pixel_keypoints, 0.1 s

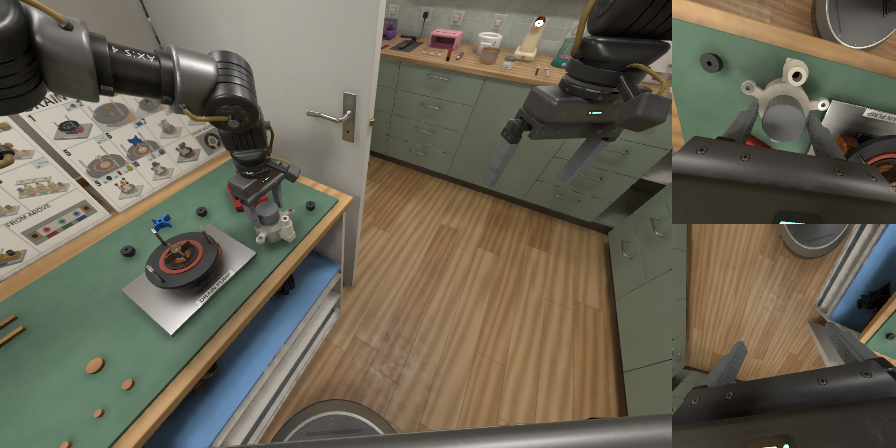R 296 -74 385, 0 67 74, -100 4 -4, 110. L -161 -28 597, 0 67 74, -54 63 -56, 68. Camera 1361, 0 -67 -74

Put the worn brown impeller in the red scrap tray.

R750302500 L416403465
